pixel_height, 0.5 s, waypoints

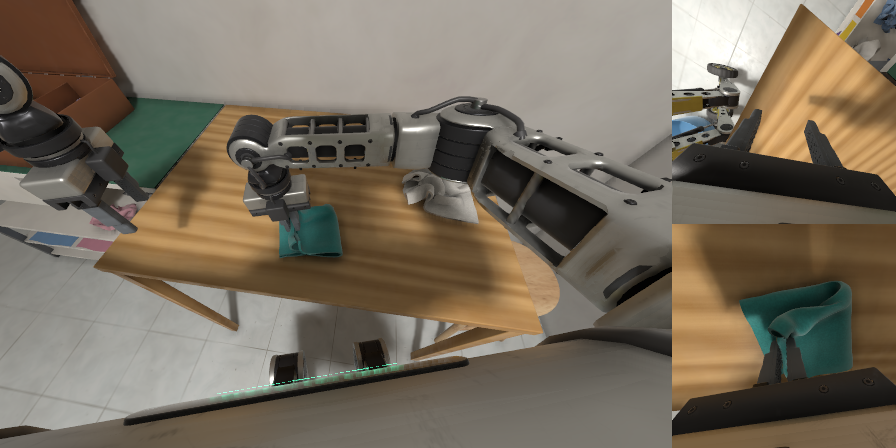R -96 407 282, 11 99 1, 99 -11 9, 9. L -349 302 240, -1 100 0, -20 -1 98, 61. Base. Head -8 55. Camera 442, 0 82 57, 100 0 0

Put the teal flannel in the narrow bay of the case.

R286224036499500512526 L132209140500500500500 B500500500
